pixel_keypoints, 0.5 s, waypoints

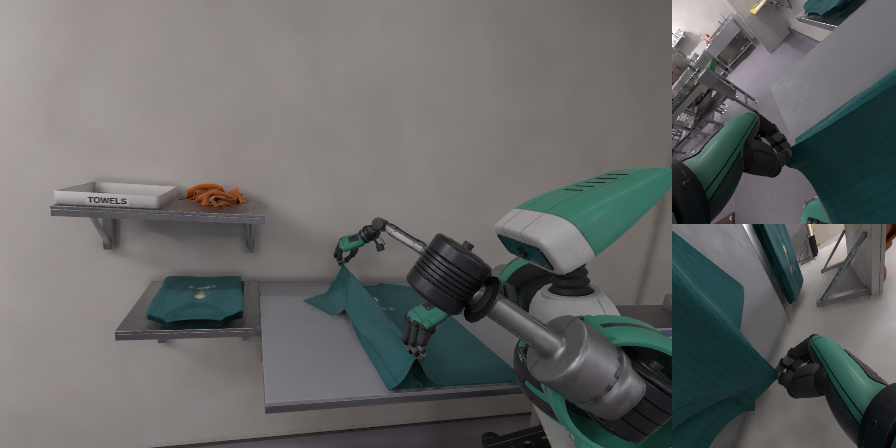R 30 154 1472, -21 77 60, -97 -8 -24, 0, tips 15 49 121, 22 57 126, 4 52 124, -12 50 122, -28 52 109. L 193 295 865, -8 98 18, 98 4 22, 0, tips 16 -45 121, 18 -59 125, 5 -55 124, -12 -52 122, -27 -54 109. Base. Camera 1354, 9 -98 -19

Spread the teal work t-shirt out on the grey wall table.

R513523500509556501504555501t501505498i499490496m500500500r500500500l500500500 L596641534593708534585708534t503476487i502518493m500506497r500500500l500499500 B500500500
